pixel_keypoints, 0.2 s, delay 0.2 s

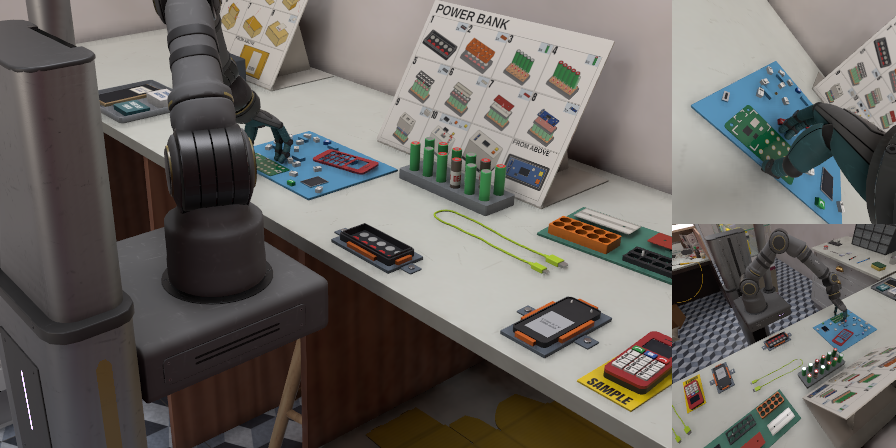R -131 -121 1677, 0 90 43, 78 -27 56, 44, tips 13 11 105, 18 68 105, 3 68 105. Base. Camera 640, 0 -90 -44

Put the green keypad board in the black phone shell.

R428312500415410500444397501t500500500i500499500m500500500 B500500500
